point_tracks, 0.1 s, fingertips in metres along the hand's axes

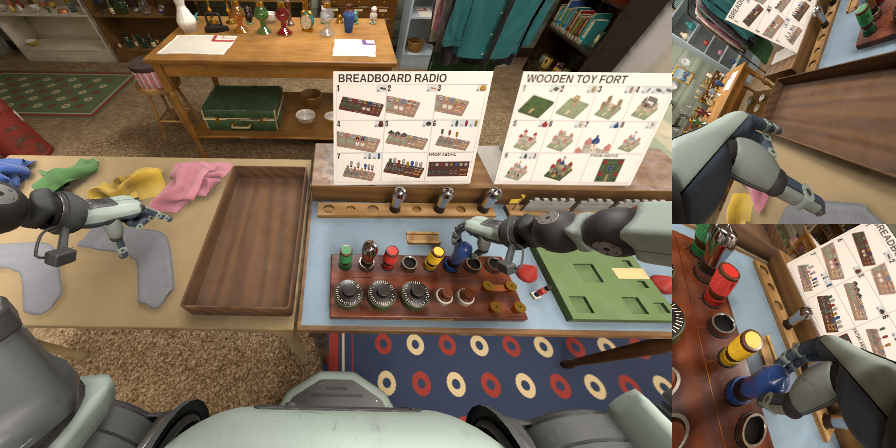R 307 56 607, -1 60 80, -49 -70 52, 32, tips 14 16 105, 20 62 106, 5 60 106, -8 36 46. L -374 22 503, 0 59 81, -52 69 -51, 61, tips 12 11 103, 13 -89 104, 5 -36 62, -9 -34 55. Base. Camera 1396, 1 -59 -81
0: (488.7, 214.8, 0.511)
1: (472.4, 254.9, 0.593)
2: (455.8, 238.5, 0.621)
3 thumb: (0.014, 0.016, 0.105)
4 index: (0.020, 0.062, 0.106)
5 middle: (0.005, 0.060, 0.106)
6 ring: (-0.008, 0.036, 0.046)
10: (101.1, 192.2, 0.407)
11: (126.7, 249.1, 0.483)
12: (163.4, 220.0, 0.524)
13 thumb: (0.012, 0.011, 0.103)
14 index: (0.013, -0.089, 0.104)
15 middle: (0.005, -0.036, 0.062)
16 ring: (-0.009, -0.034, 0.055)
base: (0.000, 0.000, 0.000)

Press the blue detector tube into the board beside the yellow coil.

0: (489.1, 214.2, 0.509)
1: (472.9, 254.7, 0.591)
2: (456.0, 238.1, 0.619)
4 index: (0.020, 0.063, 0.106)
5 middle: (0.005, 0.061, 0.106)
6 ring: (-0.008, 0.035, 0.047)
10: (100.9, 192.5, 0.407)
11: (126.5, 249.5, 0.483)
12: (163.4, 220.2, 0.524)
14 index: (0.013, -0.090, 0.104)
